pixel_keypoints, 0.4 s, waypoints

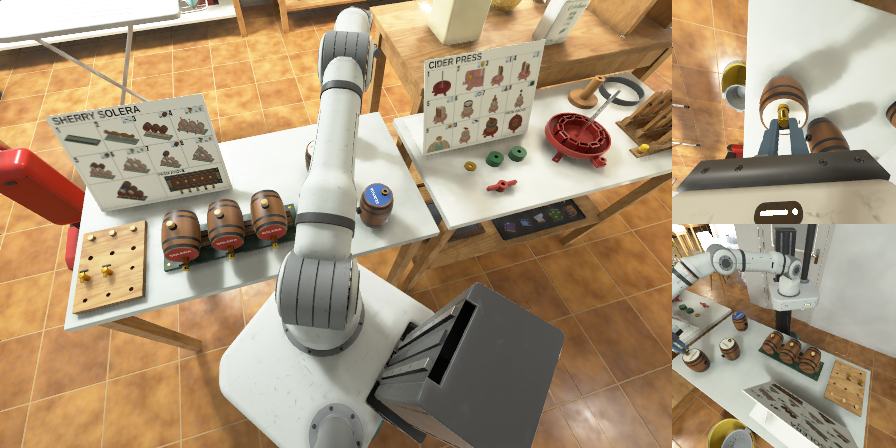R 22 -417 991, -17 58 80, 55 73 -41, 14. Base. Head -55 61. Camera 833, 0 -49 -87

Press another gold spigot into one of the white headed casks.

R512267518504317513506321519 B500500500
